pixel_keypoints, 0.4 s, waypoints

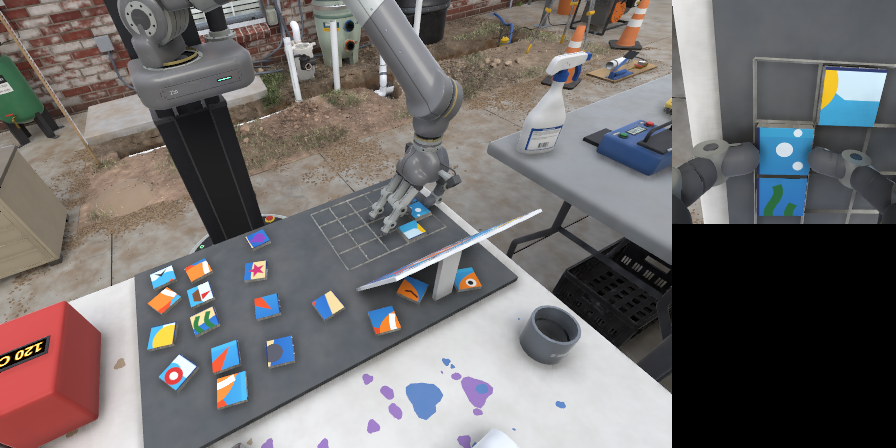R 201 -37 838, 5 73 68, -90 33 -30, 39, tips 0 -32 158, 30 115 165, 0 30 160, -30 113 167. Base. Camera 590, -8 -72 -69

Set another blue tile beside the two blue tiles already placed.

R586415500591469501569483499t500499500i500501499m500501500r500501500
